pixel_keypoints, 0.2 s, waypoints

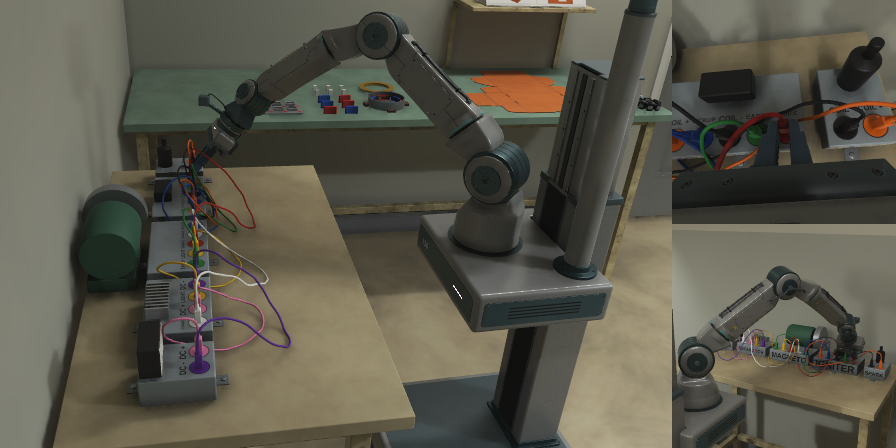R -345 -144 1680, -67 71 24, -20 -47 86, 11. Base. Camera 1580, 5 -88 -48

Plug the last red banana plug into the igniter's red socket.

R394357503364414506364408500 B500500500
